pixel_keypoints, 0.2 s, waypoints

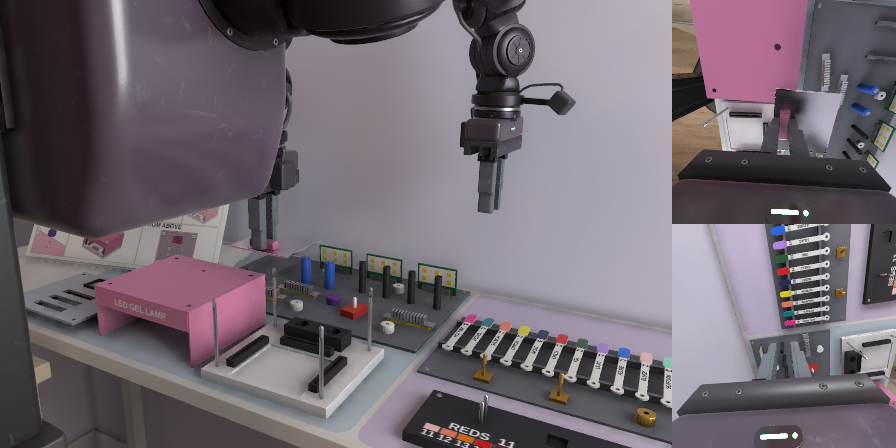R 220 -31 822, -1 96 26, -55 22 -81, 18. L -102 20 814, -1 96 28, 51 -23 83, 13. Base. Camera 375, 1 -96 -27

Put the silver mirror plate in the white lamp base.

R658340500 L427409416434540414425546425 B500500500
